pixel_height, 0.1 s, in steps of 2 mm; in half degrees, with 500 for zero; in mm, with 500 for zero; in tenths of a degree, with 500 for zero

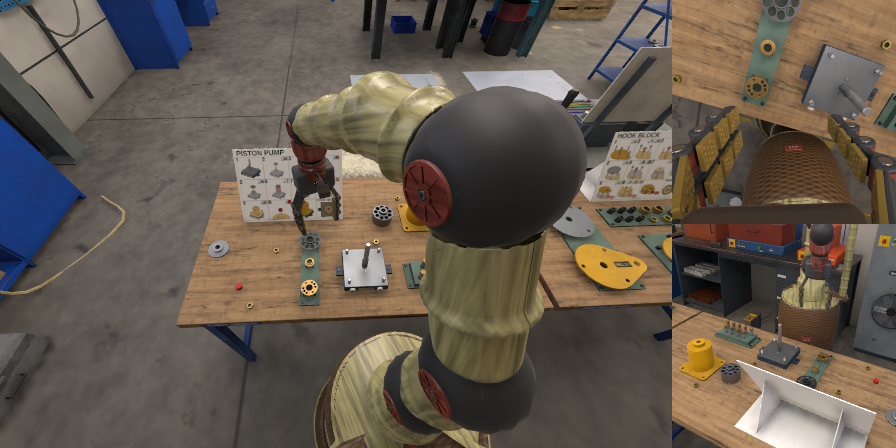R -46 578 459, 4 99 -10, 92 0 39, 88. Base. Camera 1734, 0 79 61, 100 0 0

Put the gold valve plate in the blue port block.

R314235550496501499499
